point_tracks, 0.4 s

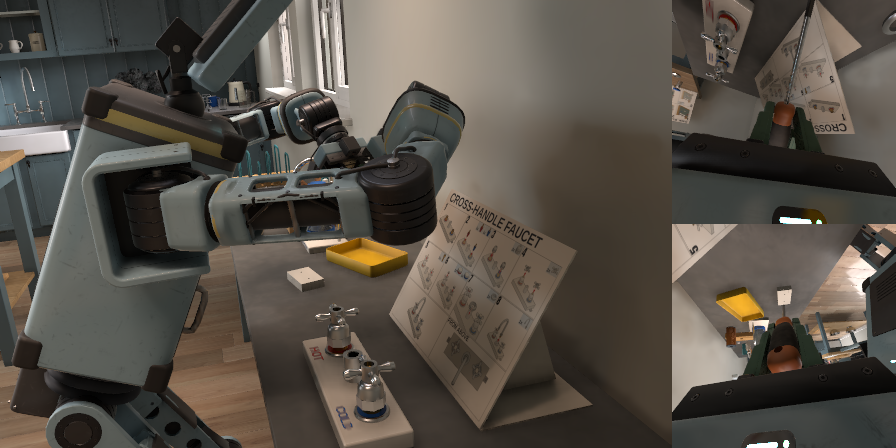R 77 -81 1175, -35 58 74, -81 21 -55, 33. L 60 -63 1207, 46 81 -35, 81 -23 54, 27. Base. Camera 570, -7 -95 -29
0: (400.1, 140.6, 1.087)
1: (384.1, 179.6, 1.190)
2: (363.5, 184.3, 1.160)
10: (337.0, 146.5, 1.249)
11: (373.5, 189.7, 1.220)
12: (355.4, 194.3, 1.194)
base: (0.000, 0.000, 0.000)

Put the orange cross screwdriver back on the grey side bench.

0: (400.3, 140.6, 1.087)
1: (388.8, 178.3, 1.197)
2: (359.3, 185.4, 1.155)
10: (336.7, 146.6, 1.248)
11: (368.0, 191.1, 1.212)
12: (360.3, 193.0, 1.201)
